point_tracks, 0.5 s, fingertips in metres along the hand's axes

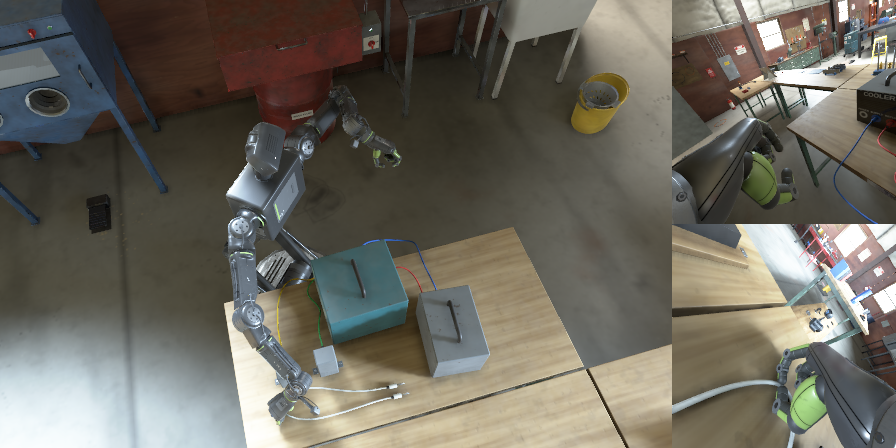R -198 706 1972, -4 42 91, -76 58 -30, 0, tips 19 35 106, 24 49 107, 6 43 65, -10 40 59, -21 40 53. L 210 -226 2094, 25 77 58, -94 5 33, 15, tips 17 -26 107, 17 -68 108, 6 -43 75, -10 -40 67, -21 -39 59. Base. Camera 2040, -6 -50 -86
0: (280.2, 408.7, 1.863)
1: (284.0, 410.1, 1.975)
2: (279.8, 413.8, 1.969)
3 thumb: (0.019, 0.035, 0.106)
4 index: (0.024, 0.049, 0.107)
5 middle: (0.006, 0.043, 0.065)
6 ring: (-0.010, 0.040, 0.059)
7 little: (-0.021, 0.040, 0.053)
10: (381.9, 140.0, 2.024)
11: (383.6, 166.5, 2.100)
12: (392.2, 165.7, 2.088)
13 thumb: (0.017, -0.026, 0.107)
14 index: (0.017, -0.068, 0.108)
15 middle: (0.006, -0.043, 0.075)
16 ring: (-0.010, -0.040, 0.067)
17 little: (-0.021, -0.039, 0.059)
base: (0.000, 0.000, 0.000)

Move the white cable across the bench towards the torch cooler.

0: (279.9, 408.2, 1.852)
1: (283.8, 409.5, 1.964)
2: (279.6, 413.2, 1.958)
3 thumb: (0.019, 0.043, 0.102)
4 index: (0.020, 0.044, 0.104)
5 middle: (0.006, 0.044, 0.063)
6 ring: (-0.010, 0.042, 0.056)
7 little: (-0.021, 0.041, 0.051)
10: (381.9, 140.3, 2.023)
11: (383.6, 166.8, 2.099)
12: (392.2, 166.0, 2.087)
16 ring: (-0.010, -0.040, 0.066)
